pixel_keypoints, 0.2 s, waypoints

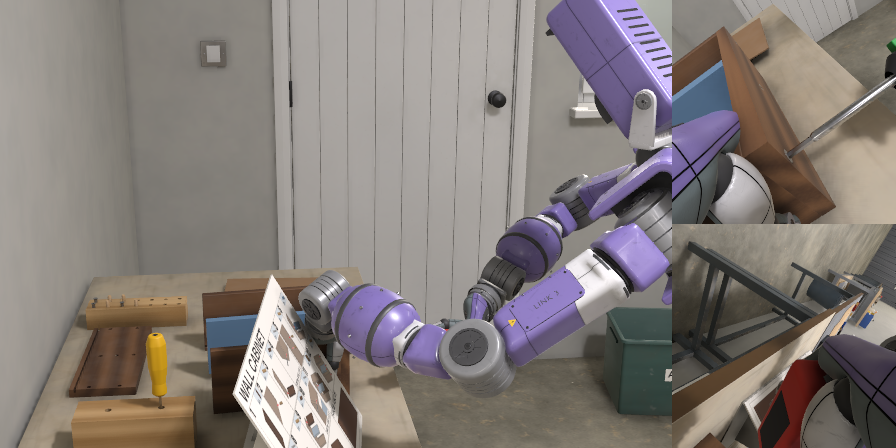R 166 228 1675, -95 28 -12, 26 54 -80, 33, tips -3 22 121, 24 64 124, 6 74 126, -14 68 122. L -9 283 1652, 5 97 24, 17 23 -96, 11, tips 12 -29 123, 21 -55 124, 4 -55 125, -12 -55 122. Base. Camera 791, -1 -96 -29

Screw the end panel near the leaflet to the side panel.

R649654500585673496592695504t521549479i496476489m499481494r502490498 L498654506501751507499745501t506475491i499514494m500509496r500504499 B500500500
